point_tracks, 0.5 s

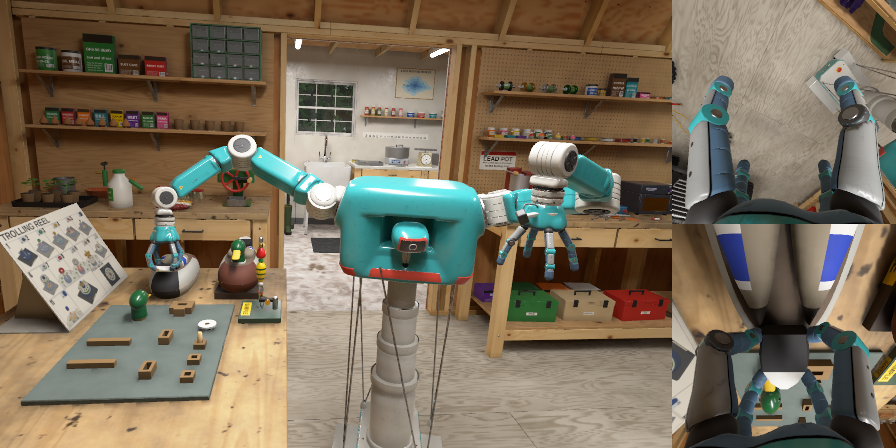R -535 131 1371, -2 100 8, 79 6 -61, 59, tips 0 -36 122, 37 0 122, 0 36 122, -35 0 122. L 418 81 910, -4 97 22, -99 -7 11, 126, tips 0 73 123, 73 0 123, 0 -73 123, -73 0 123. Base. Camera 569, 4 -97 -23
0: (163.7, 226.7, 1.362)
1: (157.5, 263.3, 1.396)
2: (171.2, 266.3, 1.347)
3: (0.000, -0.036, 0.122)
4: (0.037, 0.000, 0.122)
5: (0.000, 0.036, 0.122)
6: (-0.035, 0.000, 0.122)
10: (544.9, 205.1, 0.883)
11: (499.9, 259.1, 0.918)
12: (573.2, 264.7, 0.902)
13: (0.000, 0.073, 0.123)
14: (0.073, 0.000, 0.123)
15: (0.000, -0.073, 0.123)
16: (-0.073, 0.000, 0.123)
base: (0.000, 0.000, 0.000)

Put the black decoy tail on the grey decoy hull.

0: (163.9, 233.5, 1.367)
1: (159.2, 270.2, 1.397)
2: (170.4, 272.8, 1.358)
3: (0.000, -0.002, 0.106)
4: (-0.010, 0.000, 0.095)
5: (0.002, -0.010, 0.094)
6: (0.010, 0.000, 0.095)
10: (544.1, 204.8, 0.883)
11: (499.2, 258.8, 0.918)
12: (572.6, 264.4, 0.902)
